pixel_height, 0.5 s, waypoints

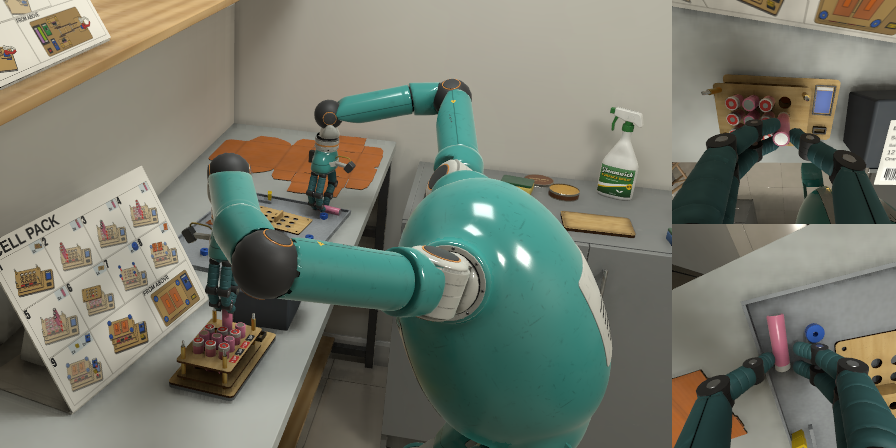R 12 828 1955, -2 100 0, -49 -1 -87, 19, tips 0 -18 146, 12 18 147, -12 17 147. L -150 739 1281, 0 100 -6, 29 6 95, 8, tips 0 13 145, 12 -12 146, -12 -12 146. Base. Camera 858, 2 41 91, 100 -6 0

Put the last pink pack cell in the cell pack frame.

R321205021500500500499t500500500i500500500m500500500 L227303114500500500492t500490496i500508497m500508497 B500500500
